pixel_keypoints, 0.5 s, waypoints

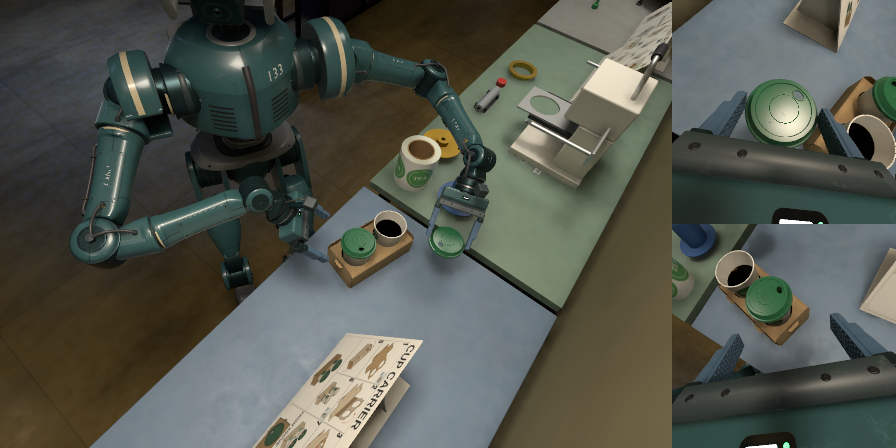R -30 28 945, 64 42 64, -1 84 -55, 110. L 284 35 1004, -33 94 14, -93 -34 15, 90. Base. Camera 1769, 6 -55 -83

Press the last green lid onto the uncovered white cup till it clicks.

R451483500 L611437516570483524604513515 B500500500
